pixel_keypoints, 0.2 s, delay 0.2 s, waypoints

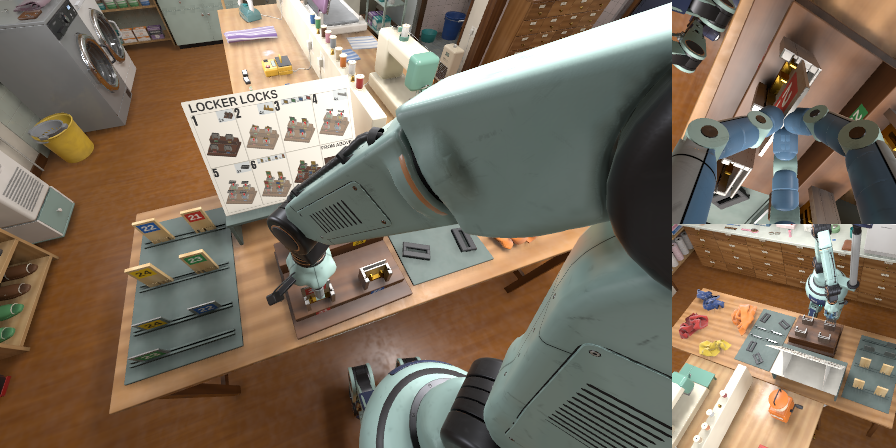R -48 132 560, -1 55 84, -35 -78 51, 1, tips 0 -9 147, 6 5 146, -7 5 146. Base. Camera 715, 0 -56 -83

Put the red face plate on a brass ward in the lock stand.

R476552506481591508479582502t500514493i496493497m504493497 B500500500
